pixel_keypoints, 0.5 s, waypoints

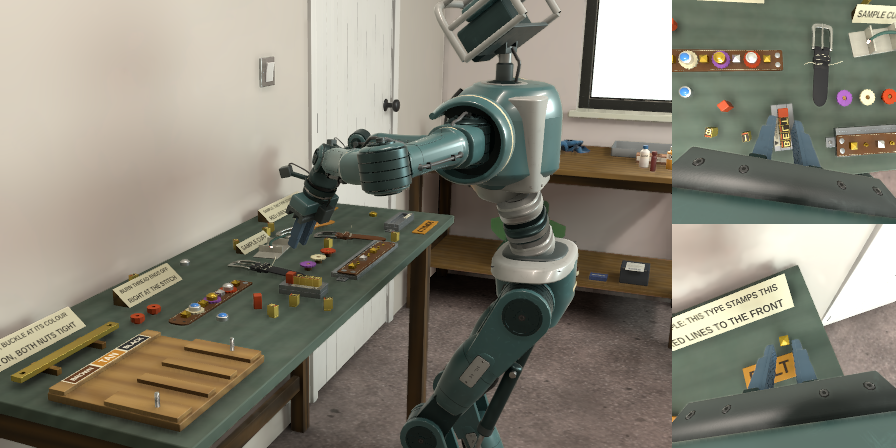R -29 -99 2537, -49 73 48, 50 -22 84, 23. L -82 35 1772, -34 80 50, 61 -21 76, 23. Base. Camera 632, 0 -96 -27

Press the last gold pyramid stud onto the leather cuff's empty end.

R502422507481468507488464507 L480456500
